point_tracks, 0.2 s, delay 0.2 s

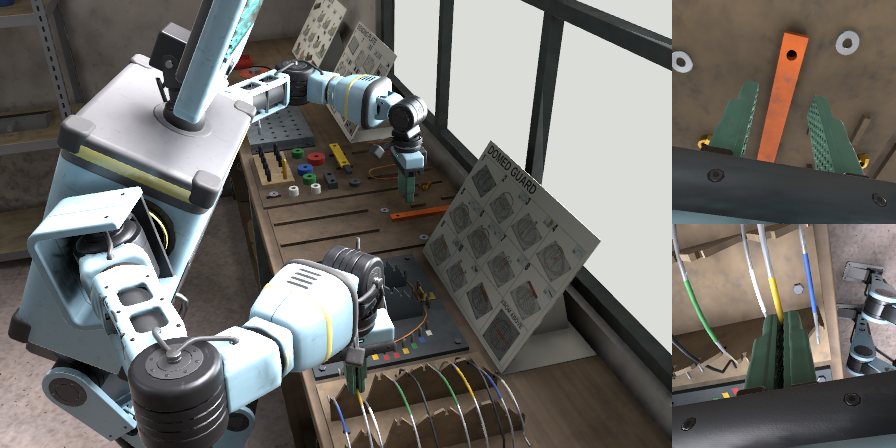R 31 248 1035, 4 85 52, -97 16 -18, 3. L 172 -76 1641, 3 85 52, -23 -50 84, 40. Base. Camera 868, -4 -85 -52
0: (352.4, 322.8, 0.972)
1: (361.8, 381.3, 1.037)
2: (347.6, 384.3, 1.032)
10: (405.9, 147.5, 1.579)
11: (401.2, 186.5, 1.666)
12: (408.8, 197.7, 1.616)
base: (0.000, 0.000, 0.000)

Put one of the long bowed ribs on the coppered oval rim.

0: (351.6, 264.0, 1.012)
1: (359.8, 324.1, 1.076)
2: (347.8, 326.4, 1.073)
10: (406.0, 147.5, 1.579)
11: (401.2, 186.5, 1.666)
12: (408.9, 197.7, 1.617)
